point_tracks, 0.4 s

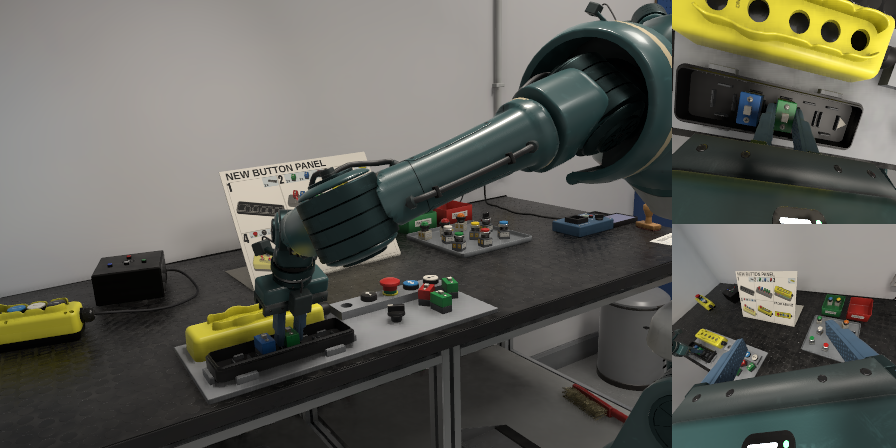R 455 -312 1230, -75 37 55, 50 -23 84, 110. L -80 188 974, -9 86 50, 88 -17 45, 23. Base. Camera 459, -7 -97 -24
0: (603.8, 46.9, 1.165)
1: (541.5, 77.9, 1.176)
2: (552.9, 76.5, 1.285)
10: (291.2, 276.4, 0.914)
11: (299.3, 330.9, 0.984)
12: (276.1, 337.5, 0.965)
base: (0.000, 0.000, 0.000)

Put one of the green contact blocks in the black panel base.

0: (603.8, 47.0, 1.165)
1: (541.5, 78.0, 1.176)
2: (552.9, 76.6, 1.285)
10: (291.5, 278.4, 0.915)
11: (296.5, 333.5, 0.982)
12: (279.3, 338.4, 0.968)
